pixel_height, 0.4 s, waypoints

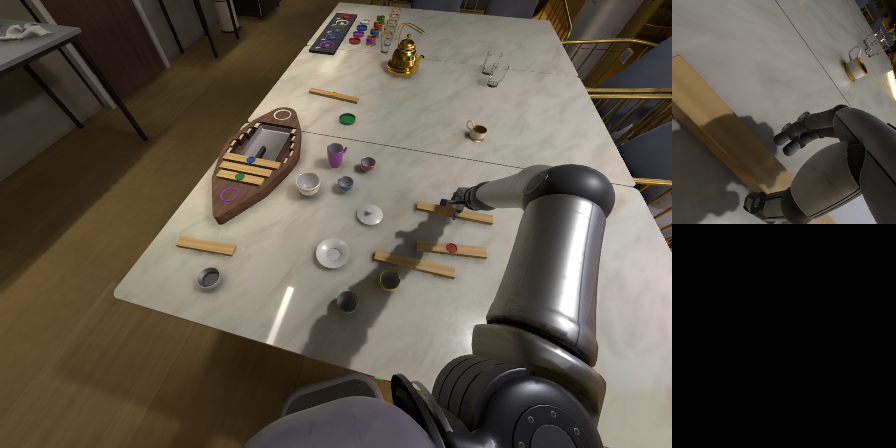R 374 653 513, 0 100 0, 26 0 96, 48, tips 13 9 104, 20 69 105, 5 69 105, -8 34 55. Base. Head -15 55. Camera 674, 0 82 57, 100 0 0

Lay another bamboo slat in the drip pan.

R453210017500500500492t501511500i498495500m498496501r500500500 B500500500
